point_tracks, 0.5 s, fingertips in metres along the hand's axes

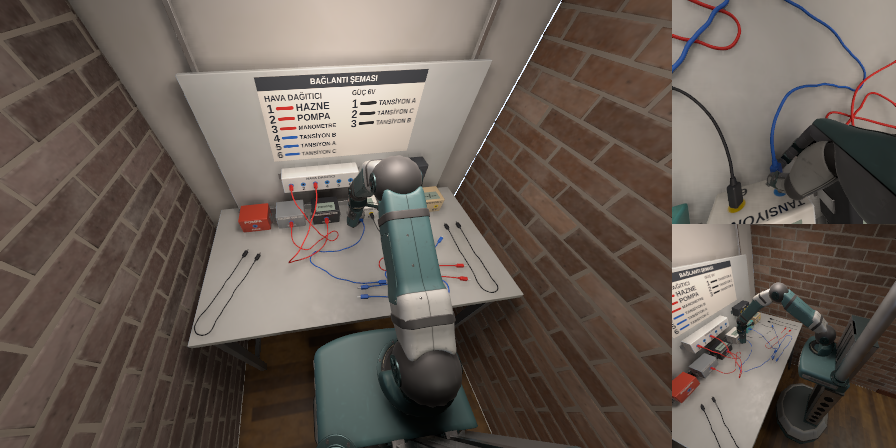R 110 -22 1012, 38 -1 92, -55 80 24, 1, tips 18 35 124, 16 58 125, 6 45 63. Base. Head -7 50. Camera 811, 0 -64 -77
0: (351.0, 217.9, 0.901)
1: (360.7, 216.2, 1.010)
2: (358.0, 220.0, 1.015)
3 thumb: (0.018, 0.035, 0.124)
4 index: (0.016, 0.058, 0.125)
5 middle: (0.006, 0.045, 0.063)
base: (0.000, 0.000, 0.000)
head: (-0.119, 0.874)

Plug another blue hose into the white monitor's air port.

0: (349.6, 217.8, 0.908)
1: (360.0, 215.8, 1.015)
2: (357.2, 219.2, 1.020)
3 thumb: (0.018, 0.053, 0.117)
4 index: (0.019, 0.039, 0.117)
